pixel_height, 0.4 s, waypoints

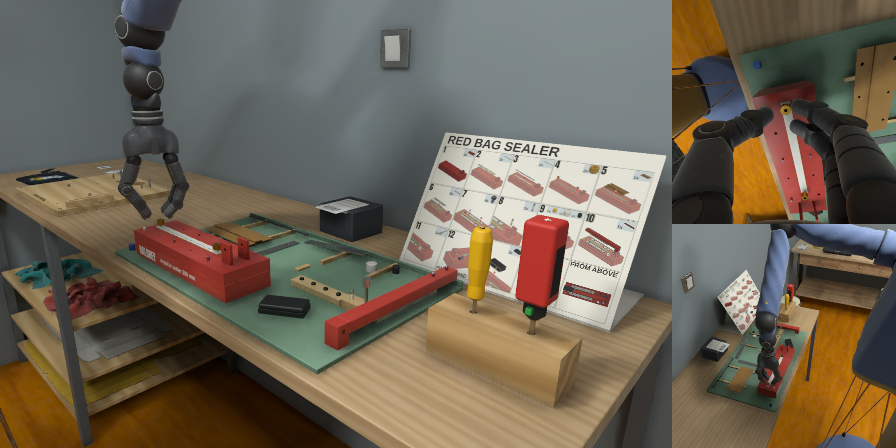R -382 292 1037, 0 100 0, 86 0 50, 22, tips 0 -25 177, 15 19 178, -15 19 179. Camera 406, 0 30 95, 100 0 0

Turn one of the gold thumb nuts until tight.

R156207114500500500493t500507500i500499500m500499500
